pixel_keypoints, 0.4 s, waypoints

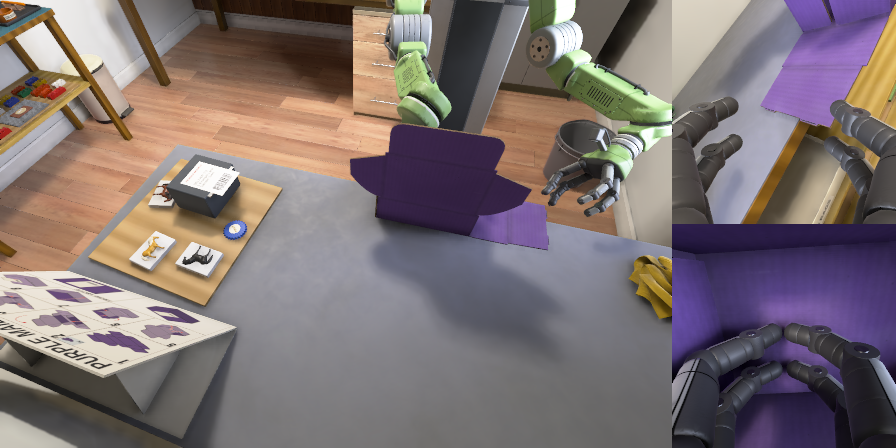R 169 -57 815, 4 60 80, 95 23 -22, 1, tips 18 -9 144, 18 8 144, -18 10 144, -18 -10 144. L 514 -53 753, -72 69 3, -23 -28 93, 76, tips 18 46 146, 18 -46 146, -18 -46 146, -18 46 147. Base. Camera 645, -4 -59 -81

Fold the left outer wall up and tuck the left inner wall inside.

R575411512562462512575467510t500495502i500505502m500504502r500496502 L752431577703479553745490553t500501501i500500501m500500500r500501501
